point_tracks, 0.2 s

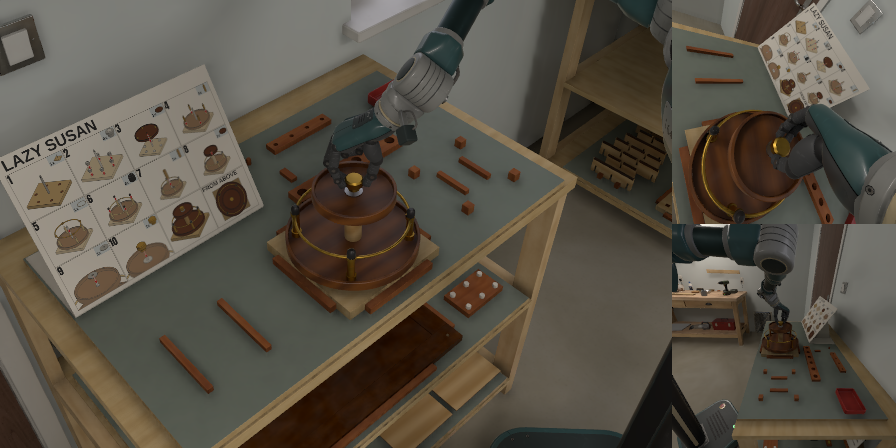R 31 -78 1309, 1 71 70, -99 -8 9, 25, tips 15 25 124, 24 65 126, 6 66 125, -10 41 57, -22 41 52. Base. Camera 1066, 0 -71 -70
0: (353.6, 122.0, 1.225)
1: (366.0, 178.9, 1.307)
2: (339.8, 177.0, 1.311)
3: (0.015, 0.025, 0.124)
4: (0.024, 0.065, 0.126)
5: (0.006, 0.066, 0.125)
6: (-0.010, 0.041, 0.057)
7: (-0.022, 0.041, 0.052)
base: (0.000, 0.000, 0.000)

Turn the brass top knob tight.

0: (353.1, 122.3, 1.225)
1: (359.9, 181.5, 1.303)
2: (345.1, 174.9, 1.316)
3: (0.017, 0.046, 0.118)
4: (0.022, 0.055, 0.123)
5: (0.005, 0.056, 0.122)
6: (-0.010, 0.041, 0.056)
7: (-0.021, 0.041, 0.052)
base: (0.000, 0.000, -0.001)
